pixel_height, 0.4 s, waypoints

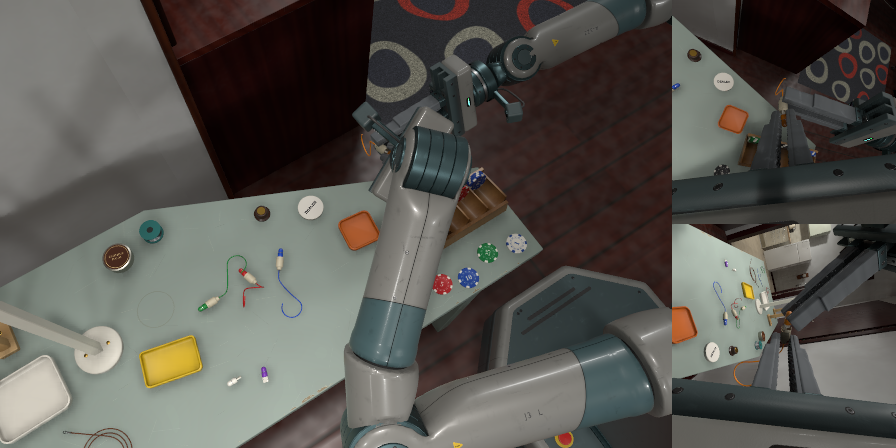R 73 795 452, -85 12 -52, -28 -93 24, 13. L 86 773 417, -7 86 51, 51 -41 76, 9. Camera 1007, 0 93 36, 100 0 0

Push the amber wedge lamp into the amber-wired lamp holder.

R382144213500498500487 L387152232504499499491
